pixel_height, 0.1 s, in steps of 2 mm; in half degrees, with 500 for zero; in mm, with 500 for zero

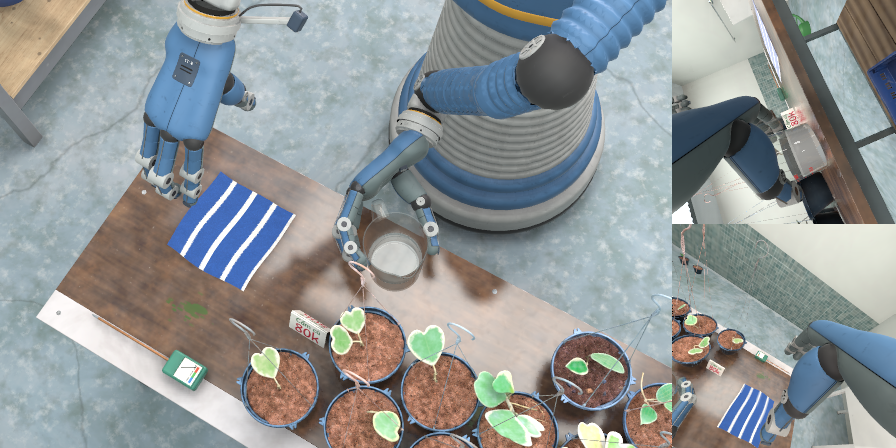R -255 1248 607, 0 100 0, -51 0 -86, 154, tips 26 -17 196, 37 167 199, 7 168 200, -22 168 194. L 30 1569 537, 20 22 -95, 98 0 21, 113, tips 27 -5 198, 37 -143 200, 7 -144 199, -22 -145 193. Camera 2351, -5 93 35, 100 5 0

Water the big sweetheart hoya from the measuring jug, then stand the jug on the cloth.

R215145552500500500500 L394250391500500500492t500497500i500506500m500505500r500501500
